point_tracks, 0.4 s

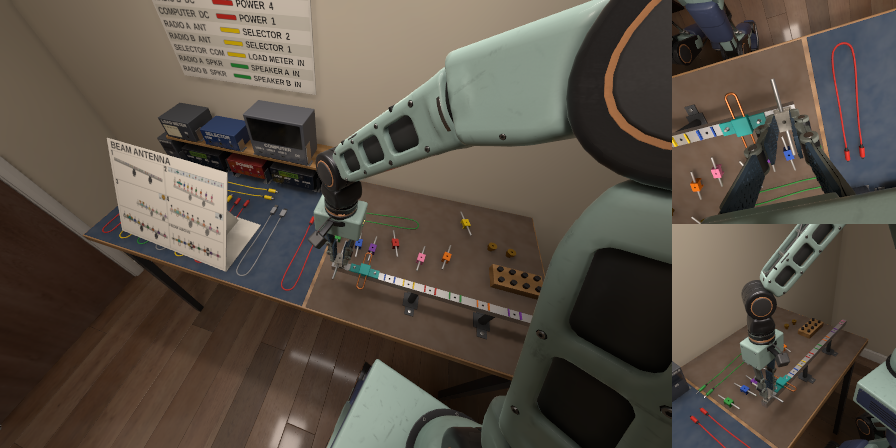R 10 79 626, 0 62 78, -95 -24 19, 19. Head 33 52. Camera 676, 0 -62 -78
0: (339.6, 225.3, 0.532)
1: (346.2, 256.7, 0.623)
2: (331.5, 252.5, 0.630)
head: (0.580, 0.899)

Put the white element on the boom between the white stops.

0: (339.4, 228.7, 0.539)
1: (344.5, 258.8, 0.630)
2: (332.9, 255.5, 0.636)
head: (0.577, 0.899)
